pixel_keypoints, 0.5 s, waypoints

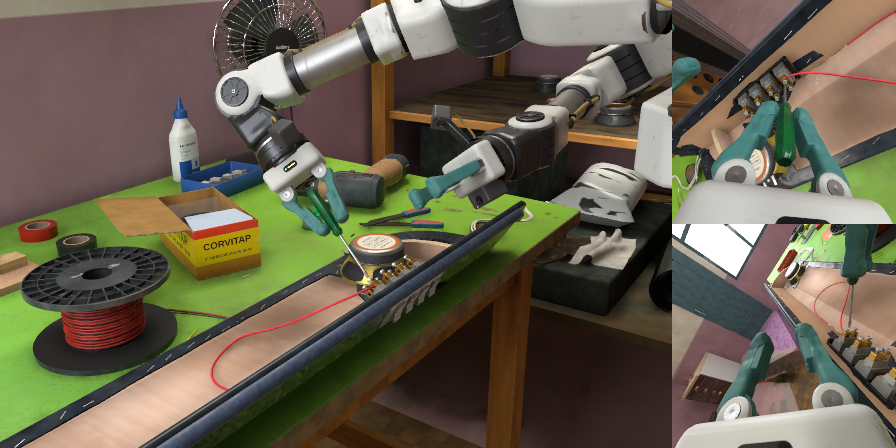R 110 -38 823, -76 37 -54, -44 32 84, 22. L -8 -6 861, 56 81 -19, -81 58 10, 11. Camera 423, -3 -94 -35

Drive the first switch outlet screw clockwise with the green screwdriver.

R657402500 L441379504490494492498490515
